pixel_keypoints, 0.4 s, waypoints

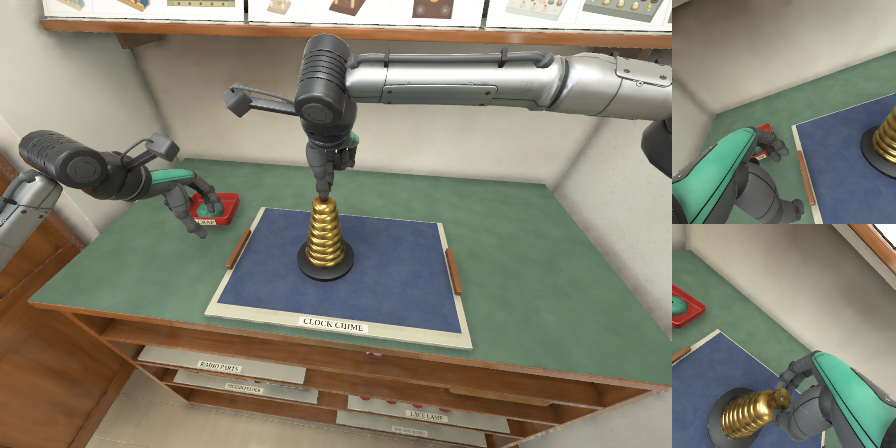R -22 -68 471, -1 74 67, 8 -67 74, 19, tips 12 30 124, 23 64 125, 6 64 125, -10 42 56, -22 42 51. L -247 -11 505, 29 70 65, 5 67 -74, 59, tips 15 -10 124, 24 -84 126, 6 -84 125, -10 -40 66, -21 -39 59. Base. Camera 482, 1 -73 -68

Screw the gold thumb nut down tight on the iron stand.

R486341498486448512488437488t510524491i498489496m499490496r500500500l500500500 L327411499365509503377472495t500501500i500500500r500500500l500500499 B500500500
